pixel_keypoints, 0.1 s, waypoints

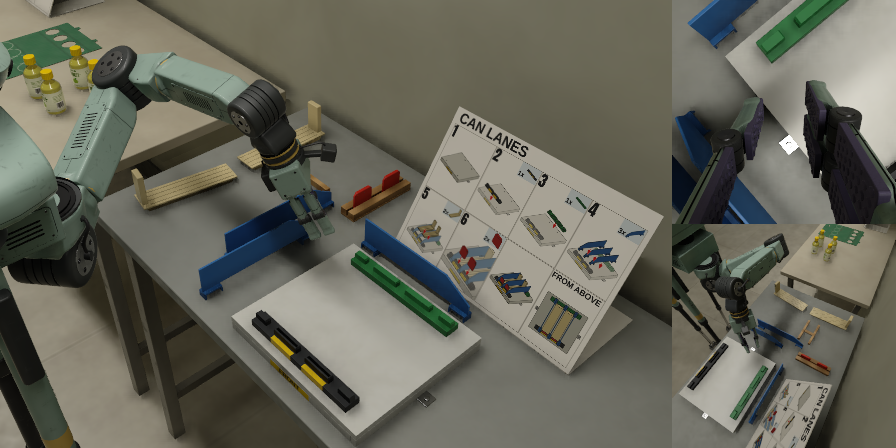R -30 -7 1270, 38 70 61, 4 64 -76, 30. Base. Camera 966, 1 -76 -64

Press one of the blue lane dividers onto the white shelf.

R433413503458471508464497510 B500500500
